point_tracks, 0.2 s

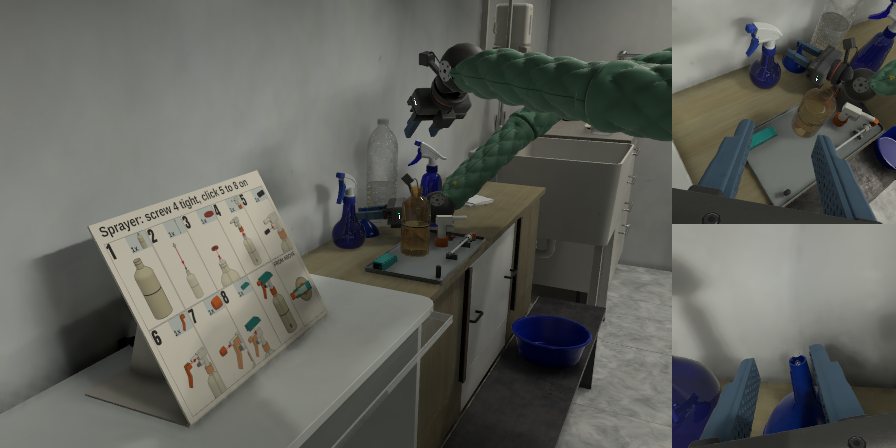R 71 -29 1816, -98 7 18, 16 -27 95, 40. L 177 -194 1372, -26 42 87, 94 -9 32, 46. Base. Camera 535, 0 -96 -28
0: (404.6, 209.2, 1.794)
1: (359.6, 215.2, 1.788)
2: (362.2, 209.6, 1.845)
10: (443.5, 95.6, 1.268)
11: (434.7, 128.8, 1.383)
12: (406.0, 130.2, 1.362)
base: (0.000, 0.000, 0.000)

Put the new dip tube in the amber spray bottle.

0: (416.2, 196.4, 1.780)
1: (371.0, 203.6, 1.771)
2: (373.5, 199.6, 1.832)
10: (443.6, 95.5, 1.268)
11: (434.8, 128.7, 1.383)
12: (406.1, 130.1, 1.362)
base: (0.000, 0.000, 0.001)
